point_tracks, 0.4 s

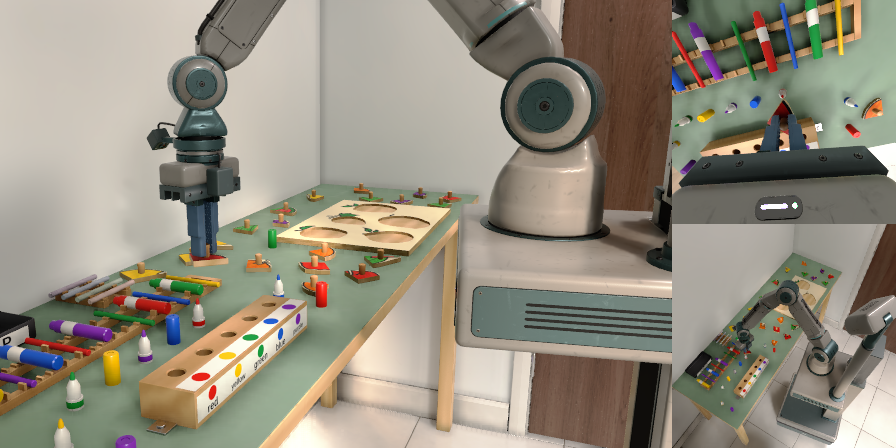R -185 31 903, -1 97 23, 52 -20 83, 11. Base. Camera 369, 1 -97 -24
0: (199.4, 159.8, 0.875)
1: (195.2, 247.3, 0.890)
2: (210.6, 242.4, 0.916)
base: (0.000, 0.000, 0.000)

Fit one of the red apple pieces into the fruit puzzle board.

0: (240.4, 149.6, 0.988)
1: (237.7, 226.6, 1.008)
2: (246.5, 224.3, 1.024)
